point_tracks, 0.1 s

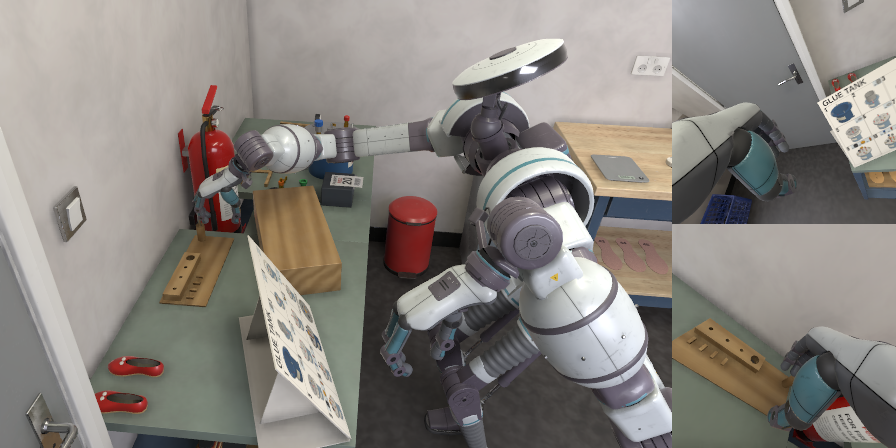R -339 -20 1550, -1 76 65, -100 -6 5, 66, tips 21 15 153, 30 101 154, 6 102 155. L 130 202 822, -3 83 56, 95 -16 28, 40, tips 21 -27 153, 30 -88 155, 6 -88 154. Base. Camera 1006, 3 -83 -56
0: (213.3, 182.9, 1.472)
1: (233.6, 217.0, 1.547)
2: (204.6, 215.4, 1.552)
3: (0.021, 0.015, 0.153)
4: (0.030, 0.101, 0.154)
5: (0.006, 0.102, 0.155)
10: (428.5, 294.6, 0.755)
11: (436.1, 348.5, 0.831)
12: (401.1, 357.4, 0.814)
13: (0.021, -0.027, 0.153)
14: (0.030, -0.088, 0.155)
15: (0.006, -0.088, 0.154)
base: (0.000, 0.000, 0.000)

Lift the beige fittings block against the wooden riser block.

0: (197.2, 191.5, 1.452)
1: (217.2, 227.4, 1.522)
2: (187.8, 225.3, 1.526)
5: (0.006, 0.101, 0.154)
10: (428.5, 294.3, 0.755)
11: (436.1, 348.2, 0.831)
12: (400.9, 357.1, 0.814)
